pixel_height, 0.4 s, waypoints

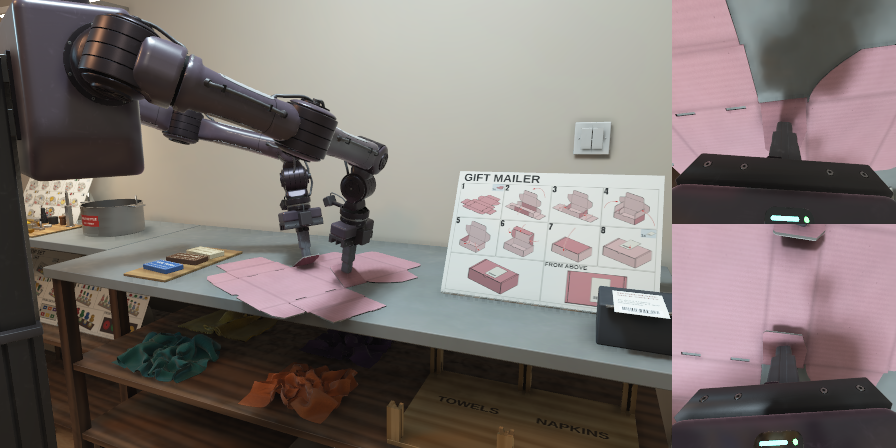R 20 337 1183, -14 98 17, 65 -4 76, 0. L -88 338 1325, 13 98 -18, 90 -4 43, 0. Base. Camera 378, 0 19 98, 100 2 0

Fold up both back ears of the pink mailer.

R344273022493500494501 L308260021507500505501 B500500500
